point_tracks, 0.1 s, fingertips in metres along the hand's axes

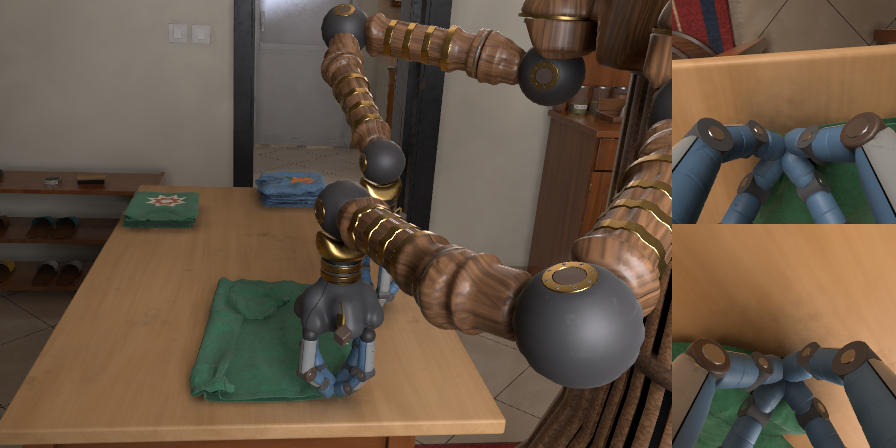R 69 154 1315, -5 94 33, 28 33 -90, 3, tips 0 -12 173, 11 -2 172, -2 11 173, -9 -1 171. L -3 246 1033, -5 95 32, -68 20 -71, 5, tips 0 15 173, 10 -1 171, 0 -11 172, -8 2 170. Base. Camera 584, 5 -94 -33
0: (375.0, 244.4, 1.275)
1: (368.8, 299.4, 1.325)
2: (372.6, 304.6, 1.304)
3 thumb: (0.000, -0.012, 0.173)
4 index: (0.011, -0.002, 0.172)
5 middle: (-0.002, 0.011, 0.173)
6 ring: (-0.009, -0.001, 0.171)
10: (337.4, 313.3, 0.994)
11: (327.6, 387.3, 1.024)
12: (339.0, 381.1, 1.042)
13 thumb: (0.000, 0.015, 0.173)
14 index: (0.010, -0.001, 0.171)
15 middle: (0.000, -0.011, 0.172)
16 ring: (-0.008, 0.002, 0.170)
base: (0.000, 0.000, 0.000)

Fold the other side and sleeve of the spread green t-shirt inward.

0: (374.4, 245.4, 1.277)
1: (368.4, 300.8, 1.325)
2: (371.8, 305.2, 1.307)
3 thumb: (0.000, -0.002, 0.166)
4 index: (-0.008, 0.000, 0.160)
5 middle: (0.000, -0.008, 0.160)
6 ring: (0.007, 0.000, 0.160)
10: (336.5, 314.8, 0.995)
11: (328.4, 388.0, 1.027)
12: (337.3, 383.0, 1.041)
13 thumb: (0.000, 0.003, 0.166)
14 index: (-0.006, 0.000, 0.160)
15 middle: (0.000, 0.006, 0.160)
16 ring: (0.006, 0.000, 0.161)
